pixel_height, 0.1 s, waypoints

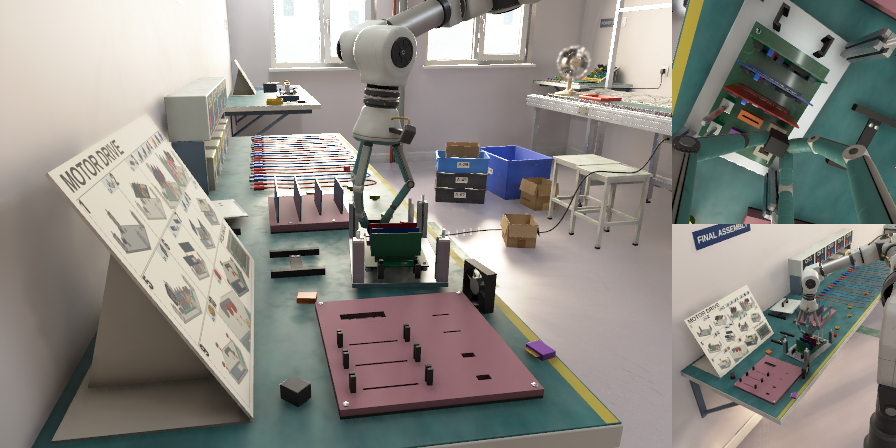R 54 298 895, -10 100 -1, -100 -10 -1, 11, tips 0 -24 198, 3 5 198, -3 4 199. Base. Camera 361, 0 32 95, 100 1 0

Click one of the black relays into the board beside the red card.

R367225055500500500546t500539485i458473471m542473470 B500500500
